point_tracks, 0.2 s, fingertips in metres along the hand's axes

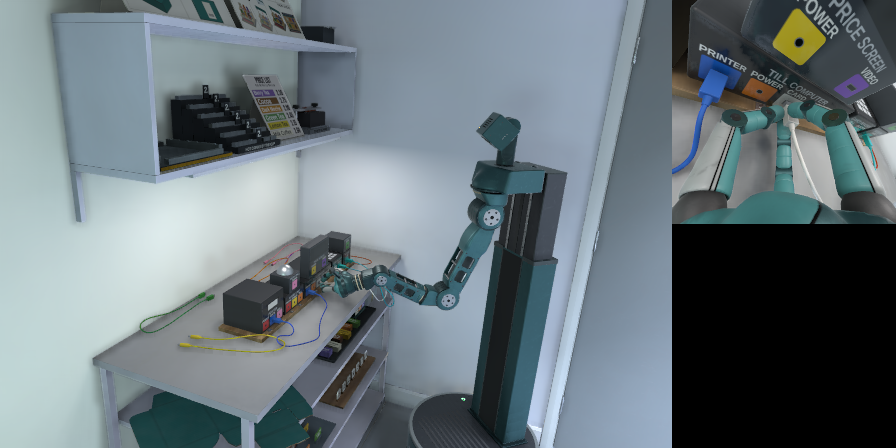R -46 234 1888, -71 8 70, 64 -36 68, 8, tips 0 -9 150, 12 7 152, -13 7 152. Base. Camera 1671, 4 -95 -30
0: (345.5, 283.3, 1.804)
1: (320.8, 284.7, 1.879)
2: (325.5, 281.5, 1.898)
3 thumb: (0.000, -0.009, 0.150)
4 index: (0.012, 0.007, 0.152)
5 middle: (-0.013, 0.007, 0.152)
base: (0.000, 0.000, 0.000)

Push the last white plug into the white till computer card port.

0: (348.3, 284.1, 1.819)
1: (321.6, 284.9, 1.882)
2: (324.5, 282.8, 1.898)
4 index: (0.006, 0.003, 0.149)
5 middle: (-0.006, 0.003, 0.148)
